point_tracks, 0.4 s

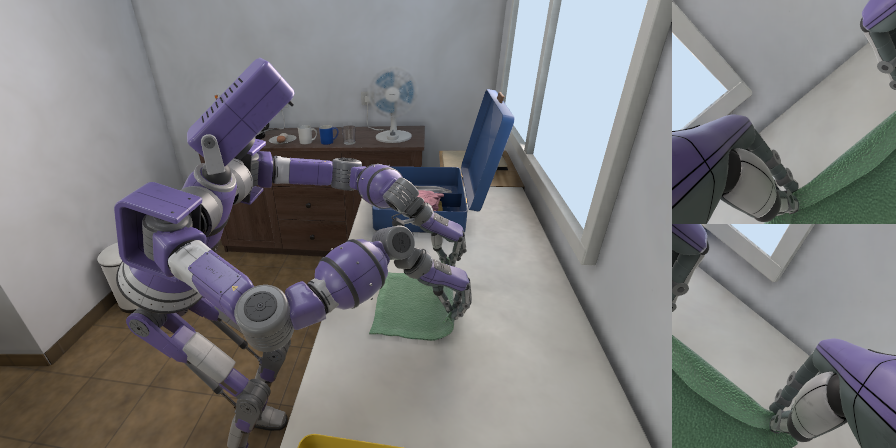R 261 186 867, 22 87 45, 97 -14 -20, 0, tips 16 40 125, 22 53 126, 2 49 125, -13 47 121. L 299 99 1014, 23 86 45, -92 4 39, 0, tips 14 -36 125, 21 -52 126, 1 -50 125, -13 -47 122. Base. Camera 690, -7 -87 -49
0: (446.7, 262.0, 0.813)
1: (447.0, 306.4, 0.869)
2: (456.2, 305.5, 0.865)
3: (0.016, 0.040, 0.125)
4: (0.022, 0.053, 0.126)
5: (0.002, 0.049, 0.125)
6: (-0.013, 0.047, 0.121)
10: (444.9, 221.0, 0.960)
11: (445.4, 260.7, 1.018)
12: (453.3, 260.7, 1.010)
13: (0.014, -0.036, 0.125)
14: (0.021, -0.052, 0.126)
15: (0.001, -0.050, 0.125)
16: (-0.013, -0.047, 0.122)
base: (0.000, 0.000, 0.000)

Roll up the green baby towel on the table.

0: (453.9, 269.0, 0.816)
1: (456.8, 312.5, 0.871)
2: (466.0, 311.3, 0.867)
3: (0.020, 0.079, 0.104)
4: (0.019, 0.030, 0.115)
5: (0.004, 0.039, 0.119)
6: (-0.013, 0.048, 0.122)
10: (450.7, 227.0, 0.965)
11: (453.5, 266.2, 1.020)
12: (461.4, 265.9, 1.012)
13: (0.020, -0.076, 0.105)
14: (0.018, -0.026, 0.114)
15: (0.005, -0.039, 0.119)
